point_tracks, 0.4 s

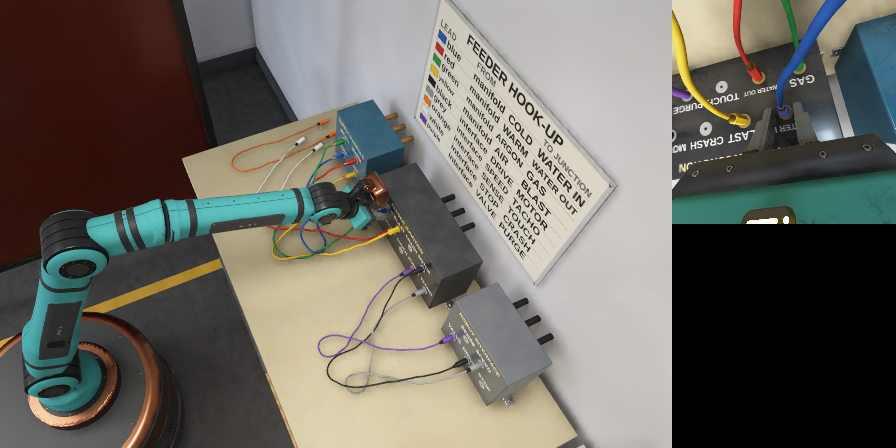R 118 -34 1472, 68 8 73, -42 -78 47, 26. Camera 1352, 3 -53 -85
0: (349.3, 206.0, 1.384)
1: (382.1, 216.9, 1.461)
2: (374.4, 203.9, 1.483)

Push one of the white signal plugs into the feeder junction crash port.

0: (335.4, 196.8, 1.363)
1: (369.1, 208.7, 1.441)
2: (361.5, 195.6, 1.463)
